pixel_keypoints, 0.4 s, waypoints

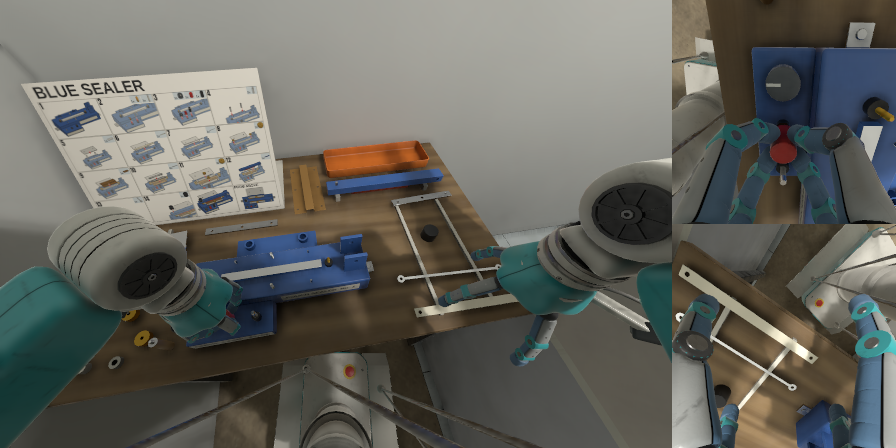R 232 111 326, 1 57 82, -100 1 1, 126, tips 0 -73 123, 72 0 123, 0 72 123, -72 0 123. L -183 151 366, -1 58 82, -82 -47 32, 14, tips 0 13 122, 14 0 122, 0 -14 122, -14 0 122. Base. Head 0 55. Camera 452, 0 -57 -82

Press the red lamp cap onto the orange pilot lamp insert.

Ri500500500m500500500r500500500 L353605531387634516395644529t500481487i472500480m500529480r529500479 B500500500
